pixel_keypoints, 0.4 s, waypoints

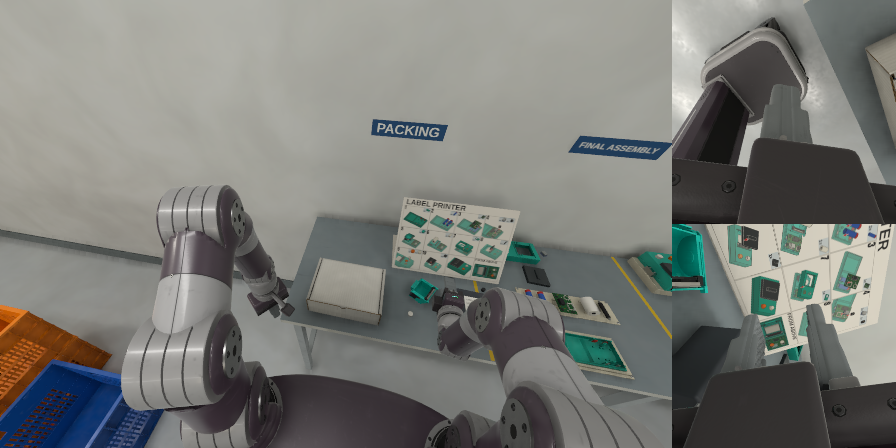R 355 201 787, 31 -38 87, 8 -90 -43, 36. L -183 263 740, 0 70 71, 78 -44 44, 0. Base. Camera 871, 0 -71 -71

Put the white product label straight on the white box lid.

R613630502607602502612582502 L431598502441626501435632501 B428418502
